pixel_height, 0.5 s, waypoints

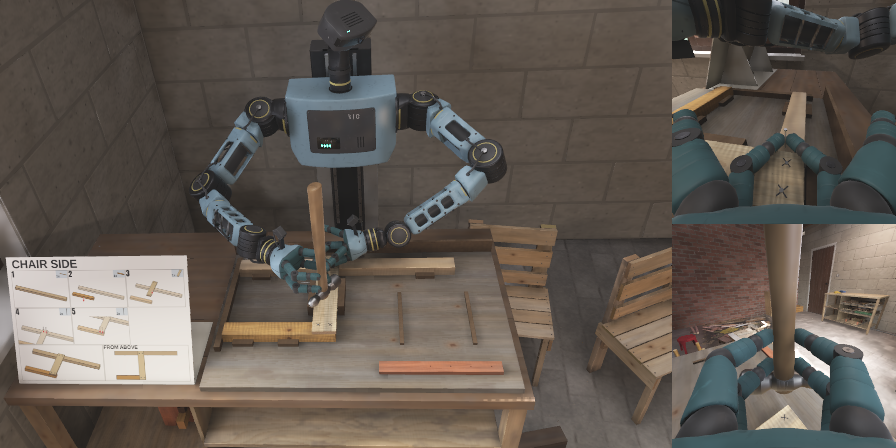R -86 880 939, 78 0 -63, -63 0 -78, 16, tips 19 -16 130, 19 16 131, -19 17 130, -19 -17 130. L -110 991 1155, -98 13 -13, -13 0 99, 112, tips 19 91 116, 19 -91 117, -19 -6 131, -19 10 131. Base. Camera 1083, -4 61 79, 100 6 0

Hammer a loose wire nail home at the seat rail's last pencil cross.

R320276203500500500485t500525487i499463477m499464477r499537476 L318252090501500496500t500500500i500501500m500502499r500498499 B500500500
